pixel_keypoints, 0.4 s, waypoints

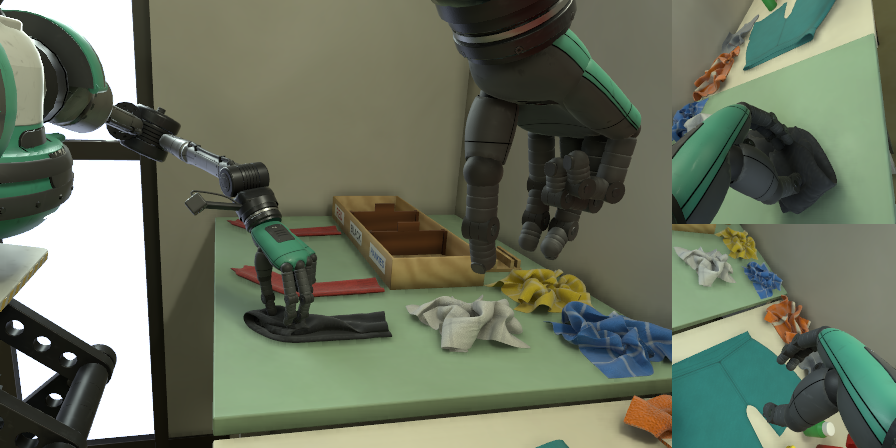R 117 12 354, -5 96 27, 78 -13 62, 49, tips 15 15 125, 23 79 126, 6 79 126, -10 40 66, -22 39 59. L -83 134 825, 2 98 20, -69 -13 71, 36, tips 15 -22 125, 24 -72 126, 7 -72 126, -10 -41 66, -21 -39 59. Base. Camera 377, 4 -96 -26

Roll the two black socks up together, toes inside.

R704240500t500500500m500500500r500500500l500499499 L439515507436626494450633515t501482496i499510498m500509498r500500497l500500498 B500500500
